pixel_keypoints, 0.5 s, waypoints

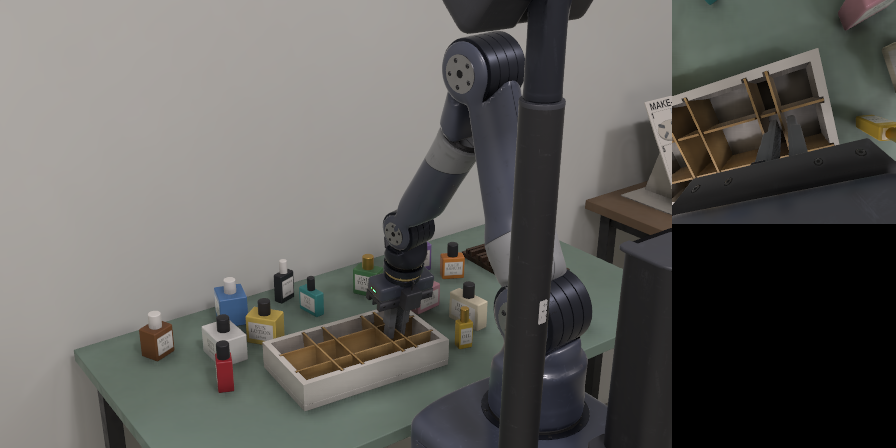R 107 191 1697, -7 84 54, 88 -21 44, 13. Base. Camera 899, -2 -92 -39

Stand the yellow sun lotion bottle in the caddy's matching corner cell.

R559553494545638494560631494 B500500500
